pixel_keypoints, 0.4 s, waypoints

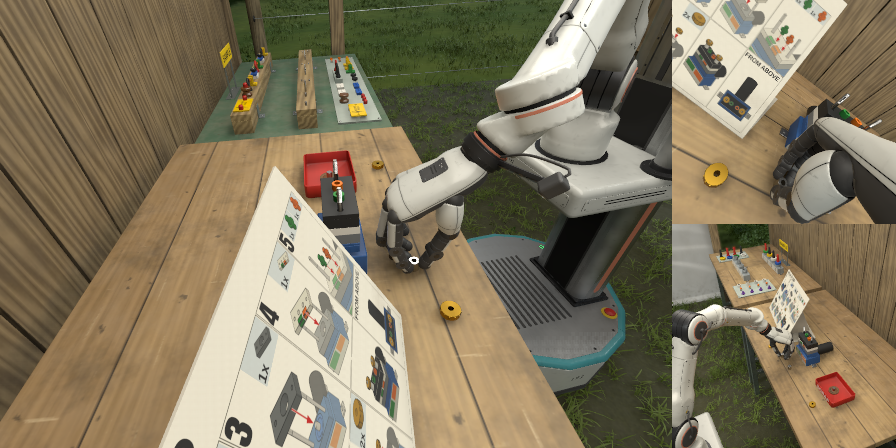R 137 61 573, 7 77 63, -100 4 6, 8, tips 22 52 176, 30 81 178, 6 81 178, -18 76 173, -39 79 155. Camera 439, -6 -78 -63

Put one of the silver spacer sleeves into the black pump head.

R586449472586539476573538475t500503499i499496499m500497499r500500500l500500500
